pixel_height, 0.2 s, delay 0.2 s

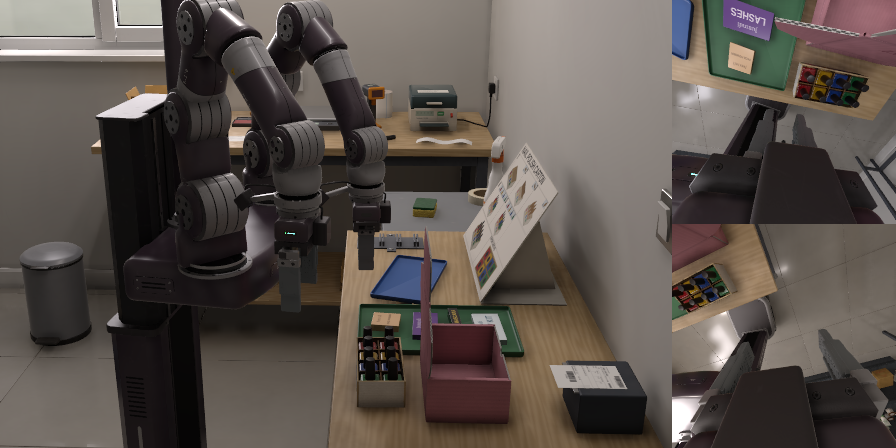R -58 531 1172, 0 100 0, -21 0 -98, 94. L 54 617 1496, 1 100 0, -1 0 -100, 30. Base. Camera 821, 0 34 94, 100 1 0

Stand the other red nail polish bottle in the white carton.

done
